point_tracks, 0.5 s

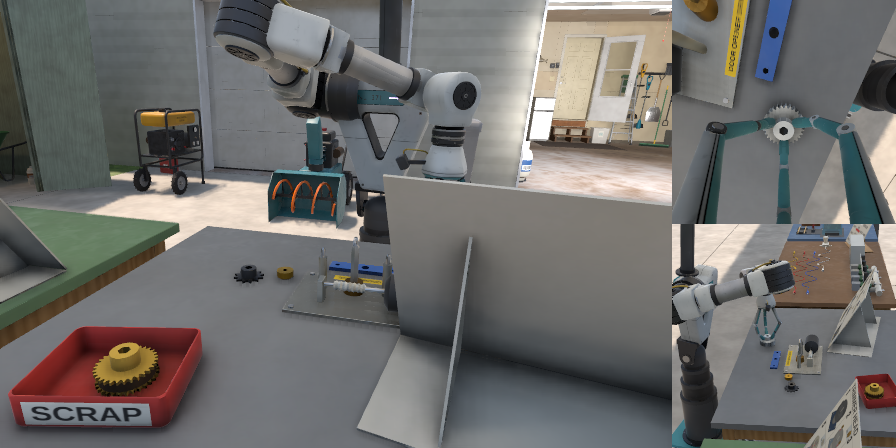R 200 46 825, -3 95 31, 45 -26 85, 28, tips 0 -21 199, 17 10 199, -18 10 199. Base. Camera 340, 3 -95 -31
0: (441.3, 187.5, 0.788)
1: (431.8, 249.9, 0.804)
2: (437.7, 242.3, 0.846)
3: (0.000, -0.021, 0.199)
4: (0.017, 0.010, 0.199)
5: (-0.018, 0.010, 0.199)
base: (0.000, 0.000, 0.000)

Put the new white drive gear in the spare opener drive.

0: (415.4, 149.3, 0.718)
1: (408.3, 217.6, 0.740)
2: (411.5, 212.9, 0.770)
3: (0.000, -0.014, 0.197)
4: (0.009, 0.005, 0.196)
5: (-0.010, 0.006, 0.196)
